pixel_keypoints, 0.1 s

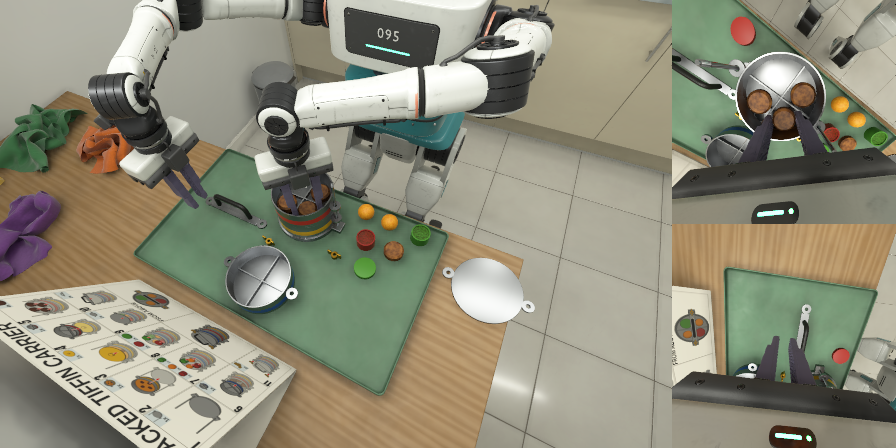R -301 -57 712, 7 51 86, 48 -77 42, 18. L -63 -36 712, 8 52 85, 95 -29 8, 42. Base. Camera 679, -7 -51 -85

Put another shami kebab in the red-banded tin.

L461422505486469504455482504 B500500500
